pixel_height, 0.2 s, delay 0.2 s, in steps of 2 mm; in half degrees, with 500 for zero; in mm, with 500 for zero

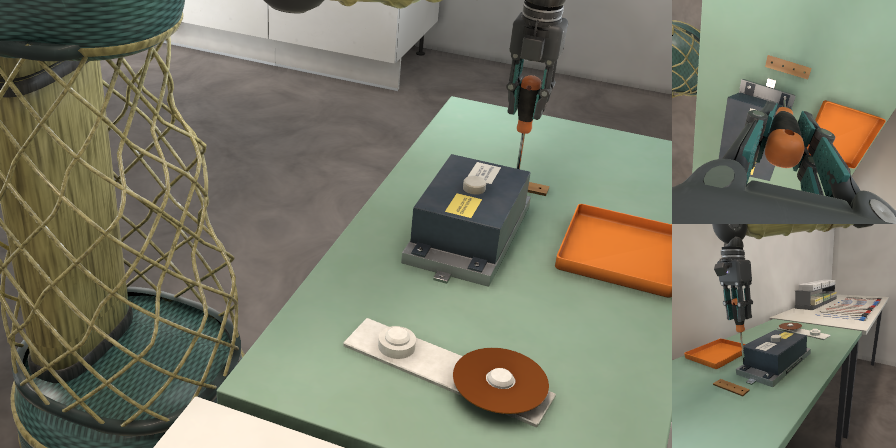R 347 670 1436, 0 100 1, 92 0 -40, 30. Camera 1701, 2 54 84, 100 -3 0

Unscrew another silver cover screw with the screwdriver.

R527107509499501500491
